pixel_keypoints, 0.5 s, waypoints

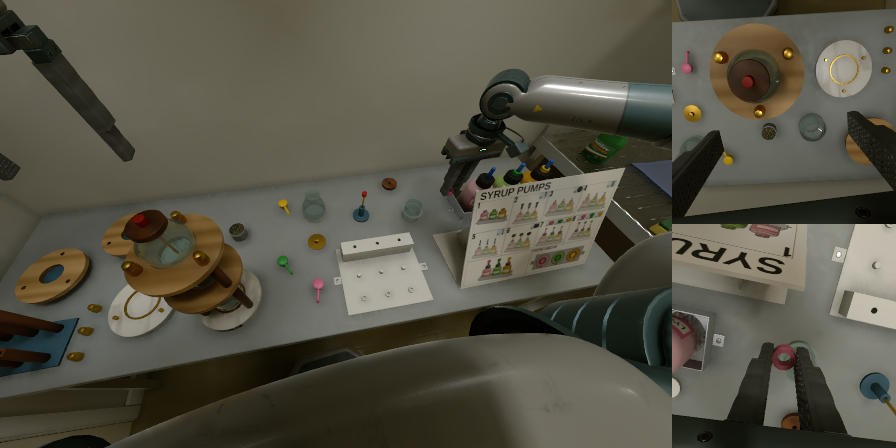R 318 -97 662, -1 58 82, -97 20 -15, 22. L -354 -86 309, 0 57 82, -97 21 -15, 128. Base. Head -15 55. Camera 1486, 0 -57 -82

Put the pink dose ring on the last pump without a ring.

R688334553667391542656392550 L121239501 B500500500 E500500
